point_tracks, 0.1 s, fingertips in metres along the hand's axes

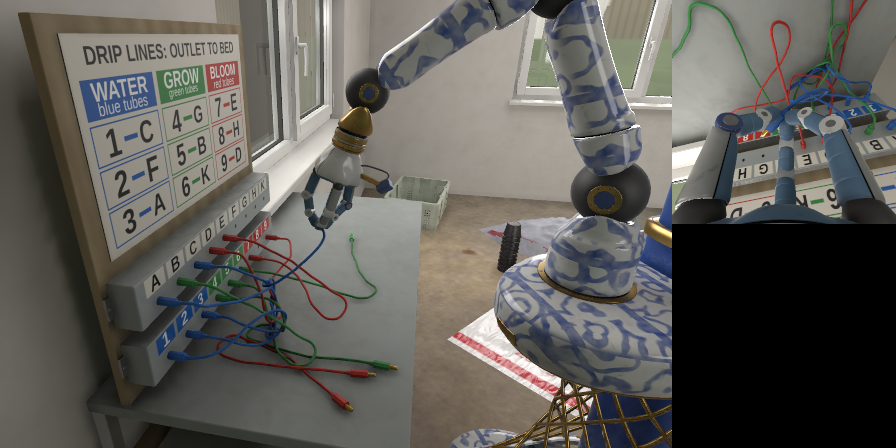R -30 -4 812, -33 87 37, -76 -1 -65, 5, tips 0 -14 146, 7 6 144, -4 7 144. Base. Camera 529, 0 -92 -40
0: (340.5, 162.3, 0.768)
1: (324.5, 220.9, 0.820)
2: (314.2, 220.7, 0.804)
3 thumb: (0.000, -0.014, 0.146)
4 index: (0.007, 0.006, 0.144)
5 middle: (-0.004, 0.007, 0.144)
base: (0.000, 0.000, 0.000)

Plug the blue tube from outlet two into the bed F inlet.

0: (326.9, 154.4, 0.785)
1: (314.8, 211.4, 0.844)
2: (305.6, 214.0, 0.820)
3 thumb: (0.000, 0.006, 0.134)
4 index: (-0.013, -0.008, 0.128)
5 middle: (0.015, -0.009, 0.128)
